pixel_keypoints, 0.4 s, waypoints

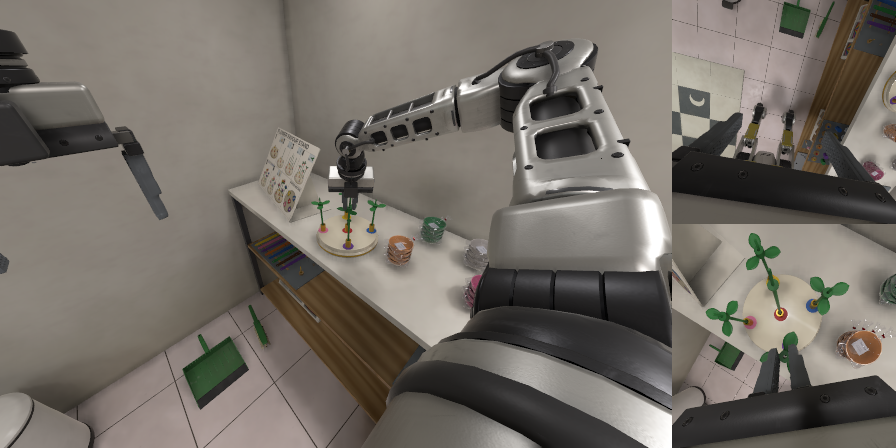R 38 -55 635, 2 57 82, 100 2 -4, 14. L -247 5 221, 0 82 57, 71 -41 58, 110. Base. Head -45 35. Camera 501, 0 -82 -57

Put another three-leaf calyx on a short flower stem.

R514431516510476513516477514 L143295500 B499500500 E501500
